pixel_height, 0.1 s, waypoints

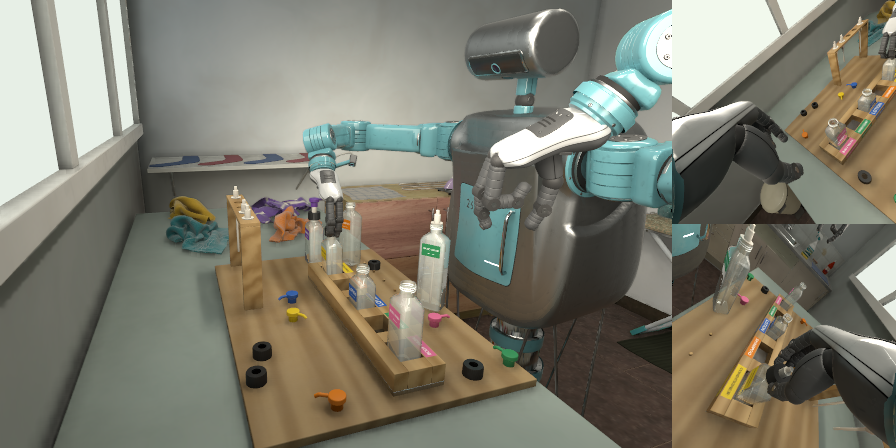R -5 290 951, -1 100 1, 17 1 -99, 25, tips 14 26 124, 25 66 126, 6 66 125. L 212 135 496, -1 98 21, 100 0 3, 25, tips 15 -19 124, 15 -74 125, 7 -44 74. Base. Camera 447, 0 28 96, 100 -2 0

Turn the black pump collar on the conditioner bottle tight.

R331228156499528500485t503521494i498488497m500491497 L508218312501501500499t500500500i500500500m500500499 B500499500
